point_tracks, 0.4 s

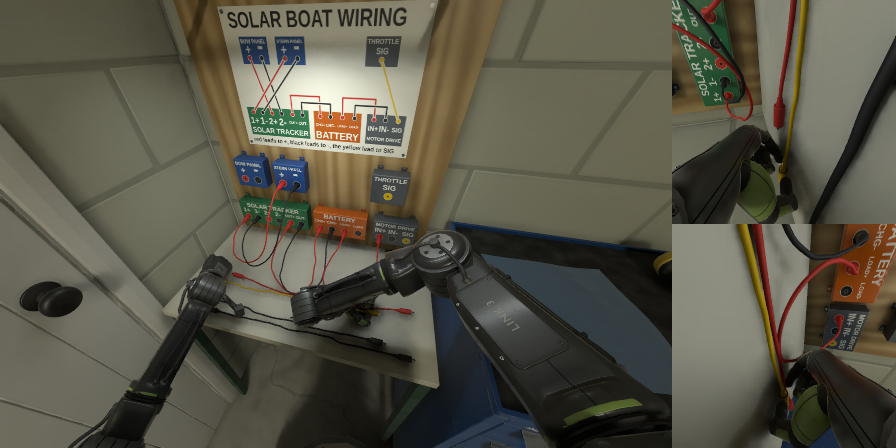R 104 246 620, 75 61 23, 27 -61 74, 10, tips 17 29 106, 18 65 108, 7 43 74, -10 40 66, -21 39 60. L -402 169 715, -74 34 58, -30 60 -74, 10, tips 17 -29 106, 18 -65 108, 7 -43 74, -10 -40 66, -21 -39 59. Base. Head -2 39. Camera 584, 0 -78 -63
0: (339.9, 288.1, 0.592)
1: (371.6, 316.8, 0.609)
2: (373.2, 307.0, 0.631)
3: (0.017, 0.029, 0.106)
4: (0.018, 0.065, 0.108)
5: (0.007, 0.043, 0.074)
6: (-0.010, 0.040, 0.066)
7: (-0.021, 0.039, 0.060)
10: (226.4, 267.7, 0.645)
11: (205.7, 279.8, 0.704)
12: (212.4, 272.5, 0.726)
13: (0.017, -0.029, 0.106)
14: (0.018, -0.065, 0.108)
15: (0.007, -0.043, 0.074)
16: (-0.010, -0.040, 0.066)
17: (-0.021, -0.039, 0.059)
base: (0.000, 0.000, 0.000)
head: (-0.034, 0.682)

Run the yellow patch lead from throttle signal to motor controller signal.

0: (339.7, 289.1, 0.595)
1: (371.4, 317.4, 0.612)
2: (372.8, 308.6, 0.632)
3: (0.017, 0.033, 0.106)
4: (0.018, 0.061, 0.109)
7: (-0.021, 0.039, 0.059)
10: (226.2, 268.2, 0.648)
11: (206.0, 279.9, 0.707)
12: (211.8, 273.6, 0.726)
13: (0.019, -0.034, 0.106)
14: (0.019, -0.060, 0.108)
head: (-0.032, 0.681)
